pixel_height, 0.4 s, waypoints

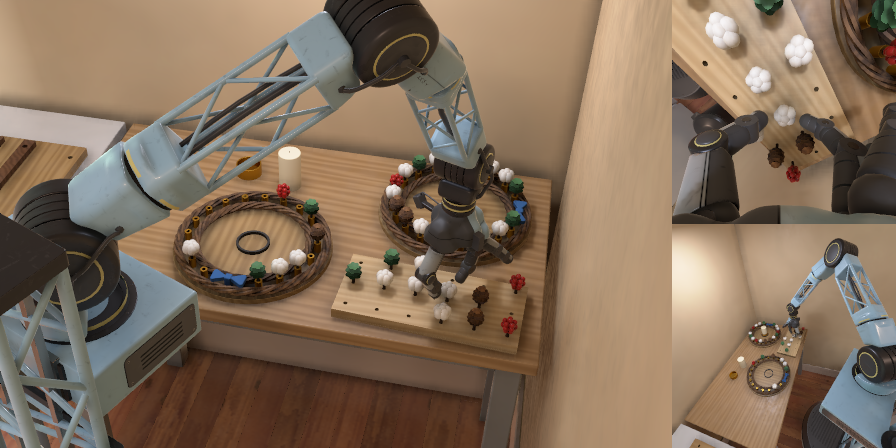R 222 1194 1281, -1 100 0, 79 1 62, 42, tips 0 -34 175, 30 124 157, 0 32 178, -30 124 157. Base. Camera 1271, 1 64 77, 100 -1 0

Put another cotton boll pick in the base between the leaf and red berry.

R447285064500500500501t500500500i500499501m500500500r500500500 B500500500
